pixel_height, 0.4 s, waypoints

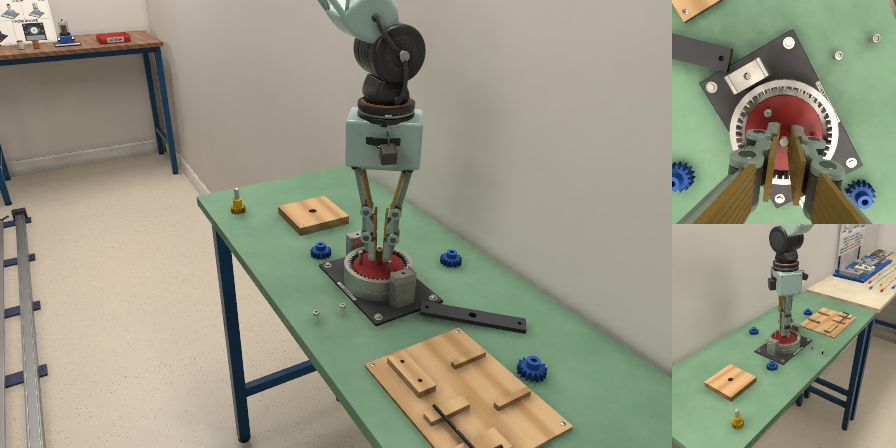R 79 493 836, 0 100 0, -99 0 14, 11. Base. Camera 575, 0 47 88, 100 0 0

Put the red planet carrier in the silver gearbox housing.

R378249074500500500489 B500500500
